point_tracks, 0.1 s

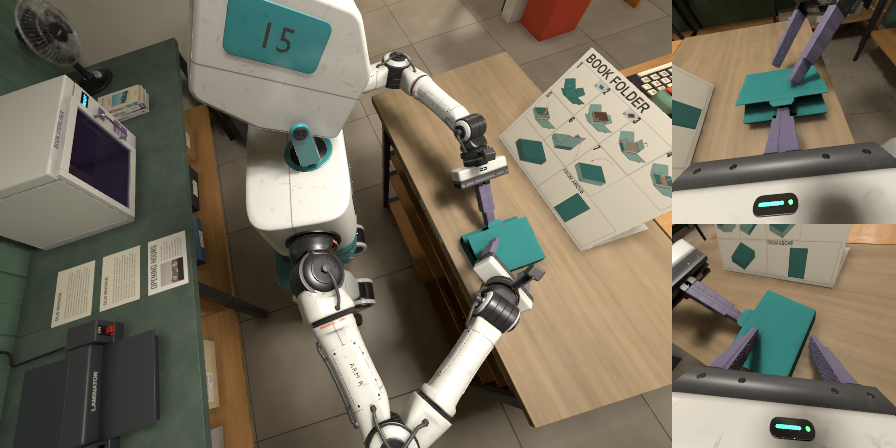R 442 88 766, 54 -30 78, 62 77 -13, 95. L 423 -7 823, 32 91 24, -94 33 0, 0. Base. Camera 1746, -14 -41 -90
0: (502.6, 278.3, 0.672)
1: (492.0, 239.8, 0.773)
2: (523.0, 275.1, 0.759)
10: (479.6, 179.0, 0.794)
11: (485.2, 221.6, 0.823)
12: (492.0, 219.2, 0.823)
base: (0.000, 0.000, 0.000)

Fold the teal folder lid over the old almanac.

0: (500.4, 276.5, 0.676)
1: (490.3, 239.2, 0.779)
2: (521.9, 274.3, 0.761)
10: (478.3, 173.9, 0.791)
11: (483.8, 216.9, 0.820)
12: (490.6, 214.4, 0.821)
